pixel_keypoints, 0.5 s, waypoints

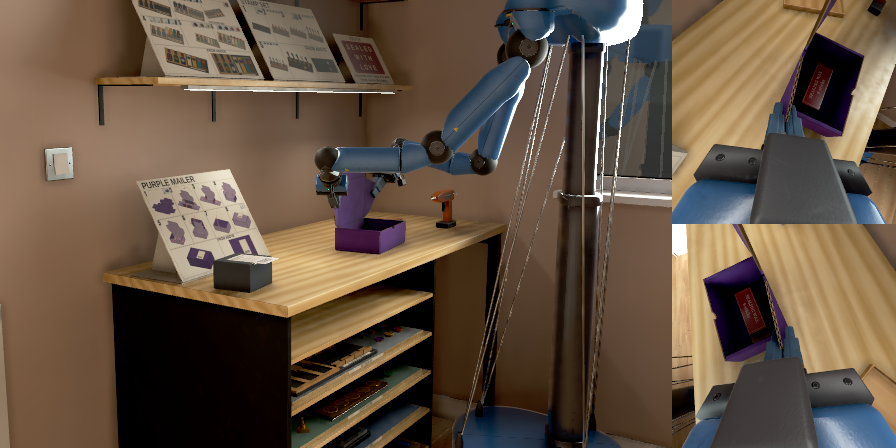R 128 -110 2716, -49 75 -45, -76 -11 64, 6. L -2 -67 2436, 11 54 83, 99 3 -14, 6. Base. Camera 493, 1 -99 -16

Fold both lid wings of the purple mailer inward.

R564419475540455491538454490 L520435506509468505505469501 B500500500
